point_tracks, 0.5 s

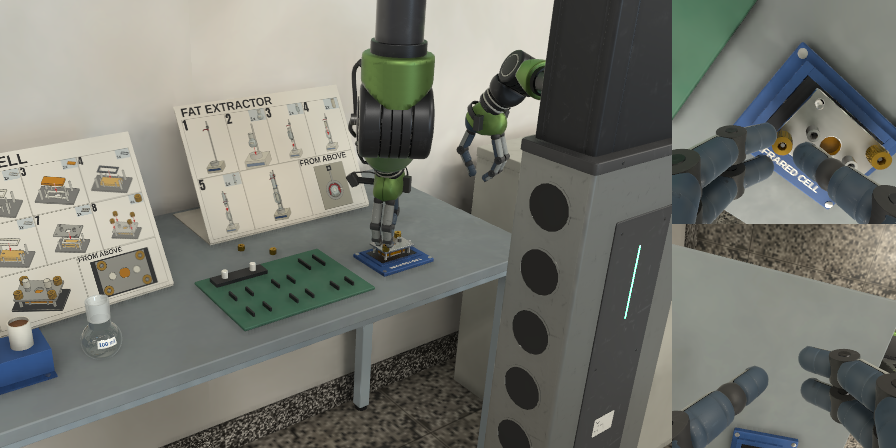R 314 -114 1620, -2 92 40, 80 25 -54, 20, tips 0 -19 146, 12 18 146, -12 18 146. L 100 26 1488, -3 92 39, 34 -35 87, 11, tips 0 15 145, 12 -13 146, -12 -13 146. Base. Camera 681, 2 -92 -40
0: (485.3, 116.6, 1.572)
1: (471.4, 168.4, 1.631)
2: (488.1, 172.3, 1.609)
3: (0.000, -0.019, 0.146)
4: (0.012, 0.018, 0.146)
5: (-0.012, 0.018, 0.146)
10: (388.7, 179.1, 1.441)
11: (387.5, 233.2, 1.501)
12: (383.2, 238.9, 1.474)
13: (0.000, 0.015, 0.145)
14: (0.012, -0.013, 0.146)
15: (-0.012, -0.013, 0.146)
base: (0.000, 0.000, 0.000)

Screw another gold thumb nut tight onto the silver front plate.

0: (485.3, 116.6, 1.572)
1: (471.3, 168.4, 1.631)
2: (488.2, 172.4, 1.609)
3: (0.000, -0.019, 0.145)
4: (0.012, 0.019, 0.147)
10: (388.9, 182.3, 1.443)
11: (386.3, 236.4, 1.501)
12: (384.9, 240.7, 1.482)
13: (0.000, 0.009, 0.145)
14: (0.012, -0.007, 0.147)
15: (-0.012, -0.008, 0.146)
